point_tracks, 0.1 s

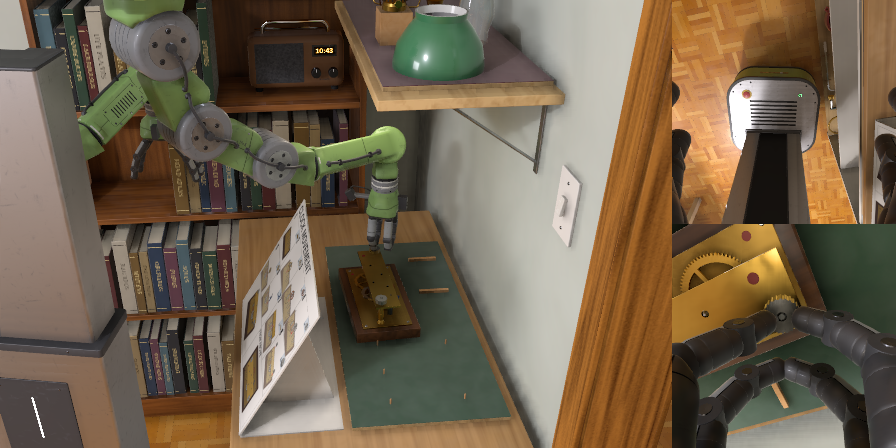R 108 48 1669, 0 87 50, 25 -48 84, 9, tips 17 -12 145, 18 13 145, -18 5 143, -18 -5 143. L -399 -122 1680, 0 87 49, 99 5 -10, 126, tips 18 74 147, 18 -74 147, -18 -74 147, -18 74 147. Base. Camera 983, 0 -87 -50
0: (383.0, 198.4, 1.609)
1: (379.9, 246.7, 1.657)
2: (382.3, 240.6, 1.681)
3: (0.017, -0.012, 0.145)
4: (0.018, 0.013, 0.145)
5: (-0.018, 0.005, 0.143)
6: (-0.018, -0.005, 0.143)
10: (160.0, 123.6, 1.620)
11: (196.4, 172.7, 1.672)
12: (136.5, 169.8, 1.687)
13: (0.018, 0.074, 0.147)
14: (0.018, -0.074, 0.147)
15: (-0.018, -0.074, 0.147)
16: (-0.018, 0.074, 0.147)
base: (0.000, 0.000, 0.000)

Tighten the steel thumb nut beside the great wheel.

0: (381.8, 203.1, 1.608)
1: (378.2, 250.2, 1.660)
2: (382.1, 246.3, 1.675)
3: (0.018, 0.007, 0.136)
4: (0.018, -0.015, 0.131)
5: (-0.018, -0.014, 0.132)
6: (-0.018, 0.015, 0.132)
10: (160.6, 123.6, 1.621)
11: (197.0, 172.7, 1.673)
12: (137.1, 169.8, 1.688)
